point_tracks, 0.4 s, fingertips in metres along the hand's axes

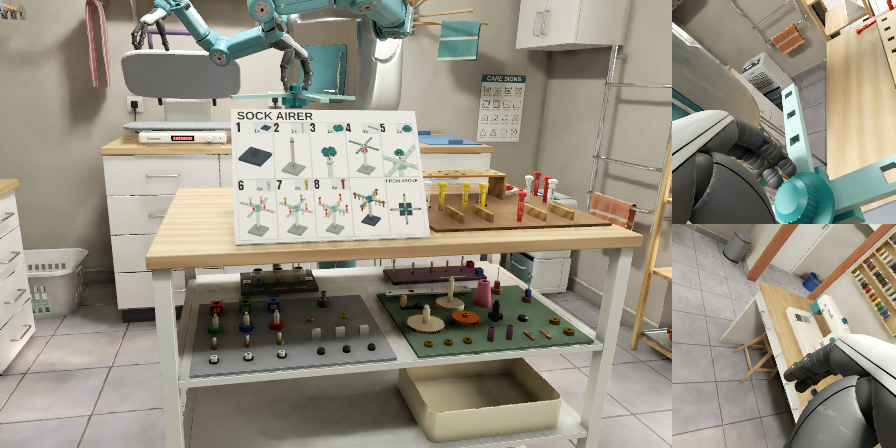R -656 -633 1824, -2 96 27, -59 21 -78, 96, tips 15 -12 123, 21 106 124, 4 106 125. L -113 -387 1424, -2 96 27, -71 17 -68, 48, tips 15 -15 124, 24 -78 125, 6 -78 125. Base. Camera 1208, 2 -96 -27
0: (149.4, 10.3, 1.792)
1: (165.7, 47.3, 1.870)
2: (137.6, 45.2, 1.779)
3 thumb: (0.015, -0.012, 0.123)
4 index: (0.021, 0.106, 0.124)
5 middle: (0.004, 0.106, 0.125)
10: (294.6, 38.9, 1.392)
11: (285.1, 84.3, 1.401)
12: (303.6, 84.6, 1.447)
13 thumb: (0.015, -0.015, 0.124)
14 index: (0.024, -0.078, 0.125)
15 middle: (0.006, -0.078, 0.125)
base: (0.000, 0.000, 0.000)

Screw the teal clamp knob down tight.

0: (149.5, 10.2, 1.792)
1: (165.8, 47.2, 1.870)
2: (137.6, 45.1, 1.779)
10: (295.1, 39.0, 1.391)
11: (295.4, 84.7, 1.392)
12: (294.4, 84.4, 1.456)
